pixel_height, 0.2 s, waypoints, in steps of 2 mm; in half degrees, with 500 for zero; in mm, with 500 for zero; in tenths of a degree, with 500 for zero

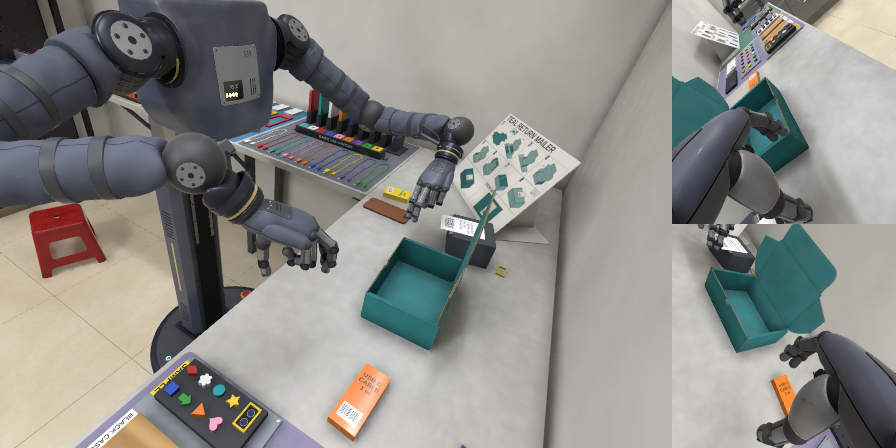R -21 372 421, 14 99 2, 98 -14 15, 78, tips 15 0 124, 24 94 126, 6 93 125, -9 40 66, -21 39 60. L 269 448 765, -5 99 -10, 52 11 84, 85, tips 15 3 125, 24 -95 126, 6 -97 125, -10 -40 66, -21 -39 60. Base. Camera 1414, 7 56 83, 99 -12 0

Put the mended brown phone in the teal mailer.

R295266521500499500499t500500500i500500500m500500500r500500500l500500500 L406190486497499503506t500502500i500495500m500497500r500501500l500500500 B500500500
